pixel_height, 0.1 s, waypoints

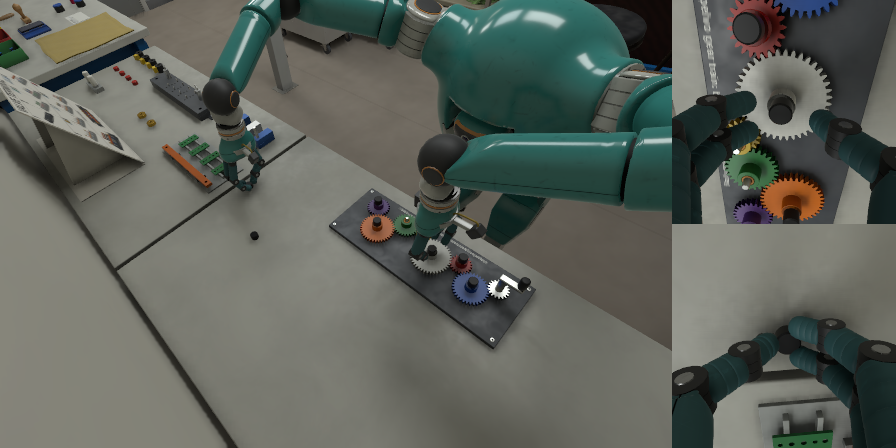R -287 616 626, -5 100 -5, -70 -7 -71, 6, tips 0 -12 144, 12 11 146, -12 11 146. L 129 576 374, 6 100 5, -70 8 -71, 35, tips 0 26 145, 12 -27 146, -12 -25 146. Base. Camera 639, -8 79 61, 99 10 0

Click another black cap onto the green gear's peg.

R263174063500499500494t500517492i500484493m500486494 L452235124500501500501t500500500i500500500m500500500 B500500500
